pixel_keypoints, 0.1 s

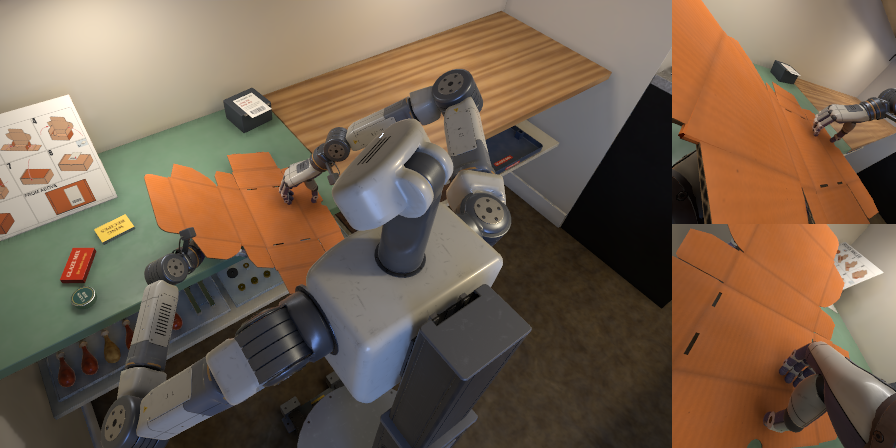R -110 -70 1352, -7 63 77, -99 3 -11, 52, tips 15 2 124, 20 72 125, 4 66 125, -12 65 122, -28 66 109. L -253 34 1206, 81 5 58, 40 67 -62, 96, tips 15 12 123, 21 -105 124, 4 -106 125, -13 -107 122, -28 -104 102. Base. Camera 1873, 3 -64 -77

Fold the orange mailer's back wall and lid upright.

R468422506476467505454468502t500504501i501495501m500501500r500500499l500501500 L361491507410525517397480514t500500500i502496498 B500500500
